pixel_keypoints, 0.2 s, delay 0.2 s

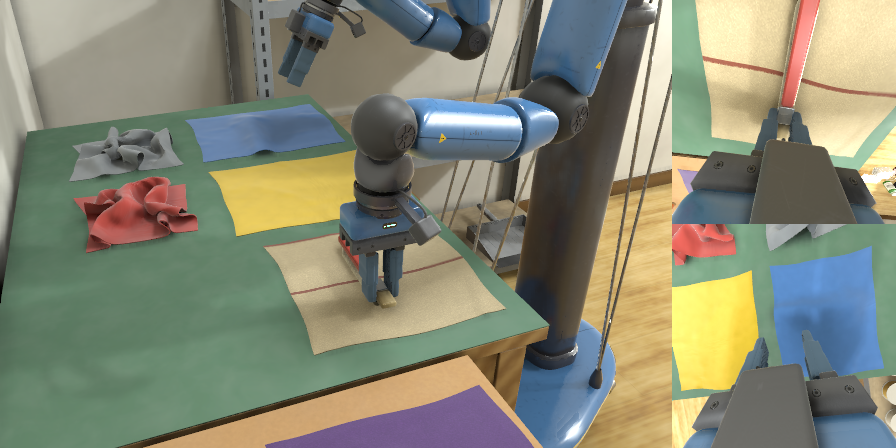R -89 -294 1227, -42 85 30, -36 -47 81, 50. L 58 83 821, 2 86 50, 95 -18 27, 20. Base. Camera 1312, -2 -86 -50

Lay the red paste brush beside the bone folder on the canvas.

L545478503550594499536599506 B500500500
